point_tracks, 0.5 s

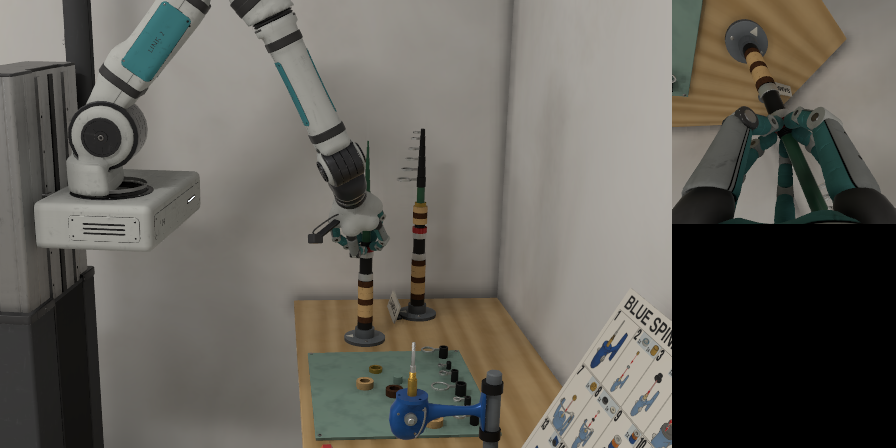R 57 38 1789, 19 59 79, 24 -81 54, 20, tips 0 -15 144, 15 -7 145, 14 10 143, -11 19 148, -18 -2 145. Camera 681, 1 -97 -25
0: (353.0, 205.8, 1.694)
1: (361.3, 250.3, 1.778)
2: (365.7, 233.9, 1.800)
3: (0.000, -0.015, 0.144)
4: (0.015, -0.007, 0.145)
5: (0.014, 0.010, 0.143)
6: (-0.011, 0.019, 0.148)
7: (-0.018, -0.002, 0.145)

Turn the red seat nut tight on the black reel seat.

0: (350.4, 206.3, 1.700)
1: (360.7, 251.0, 1.782)
2: (366.4, 233.7, 1.804)
3: (0.000, -0.017, 0.144)
4: (0.016, -0.007, 0.145)
5: (0.015, 0.012, 0.144)
6: (-0.012, 0.018, 0.147)
7: (-0.018, -0.003, 0.145)
